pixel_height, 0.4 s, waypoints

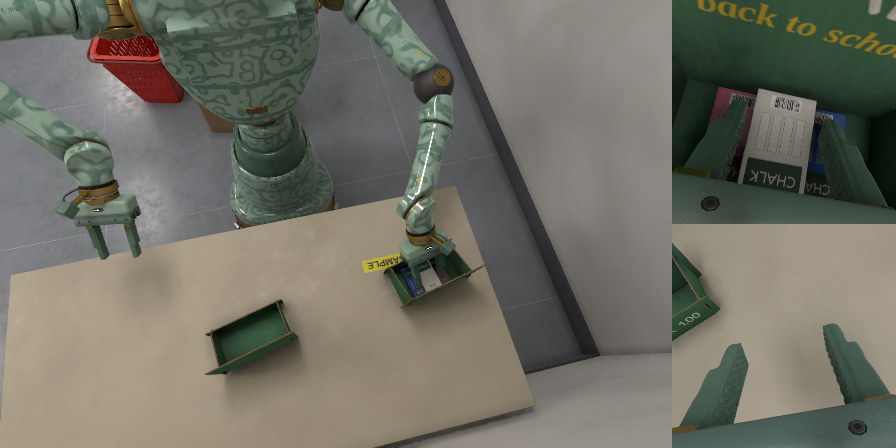R -447 792 231, 6 71 -70, -100 2 -7, 57. L 254 967 219, 28 75 -60, -91 0 -42, 54. Base. Camera 1010, 1 94 35, 100 -1 0

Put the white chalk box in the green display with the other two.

R119251218 L428252118496500498502 B500500500
